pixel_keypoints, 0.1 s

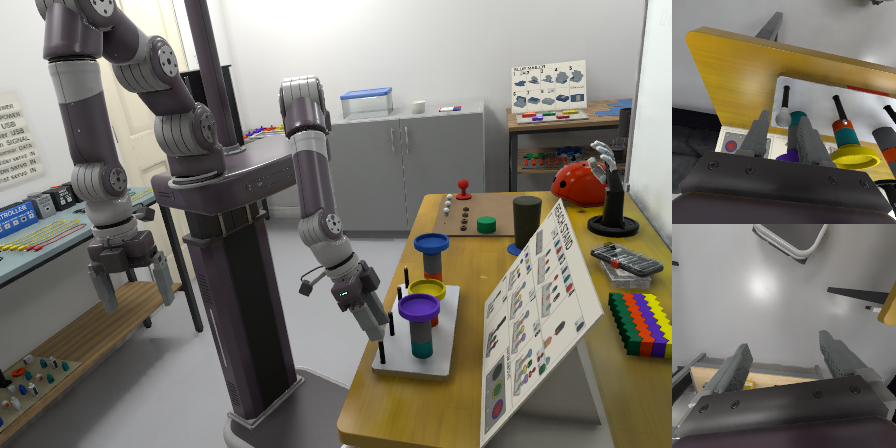R -351 136 822, 13 92 37, 99 -12 -4, 94. L 81 197 889, 49 85 21, 30 -39 87, 40. Base. Camera 1364, -13 -92 -37

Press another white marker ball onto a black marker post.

R284521500 L507545493541610493533636493 B500500500
